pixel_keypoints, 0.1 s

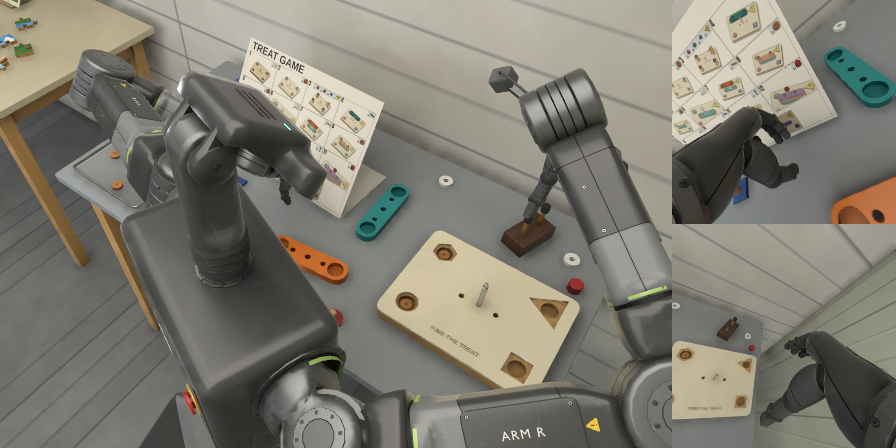R 316 -42 766, -1 65 76, 85 -39 35, 96, tips 15 -12 123, 21 106 124, 4 106 125, -13 107 122, -28 104 102. L -98 -73 1285, 0 65 76, -49 66 -57, 39, tips 15 -20 124, 23 -74 125, 6 -74 125, -10 -40 66, -21 -39 60. Base. Camera 1010, 1 -65 -76

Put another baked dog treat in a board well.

R754354500 L431385512429456508440429513t500500500i500500500m500500500r500500499l500500500 B500500500
